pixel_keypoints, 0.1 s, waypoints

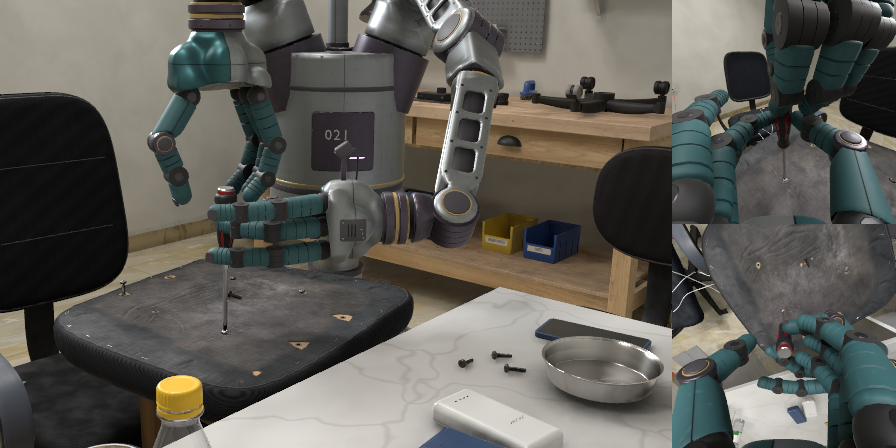R -179 -62 1262, -1 97 24, 89 -11 45, 82, tips 0 -64 232, 37 33 235, 0 47 235, -37 34 235. L -161 -7 1265, -100 1 -8, -8 -25 97, 25, tips 0 26 231, 37 -106 239, 0 -27 233, -37 -71 244. Camera 461, 1 -97 -25

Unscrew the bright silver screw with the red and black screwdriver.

R389324504359442503422434505t500499500i500500500m500500500r500501499 L473494501397492495396500506t500474489i500500500m500536485r500501500
